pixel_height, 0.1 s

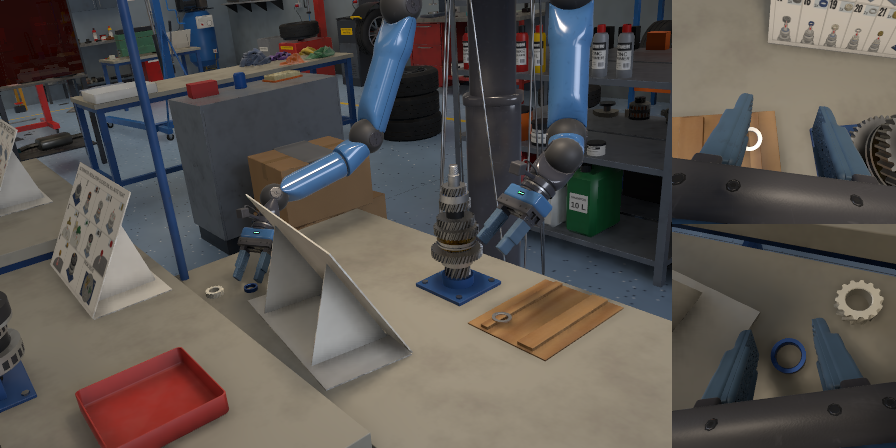R -291 656 1357, -32 64 -70, -91 1 42, 50. L 265 525 1133, -71 64 -30, -38 0 92, 55. Base. Camera 695, -4 37 93, 99 11 0

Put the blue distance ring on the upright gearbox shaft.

R248279026 L493240169 B500500500
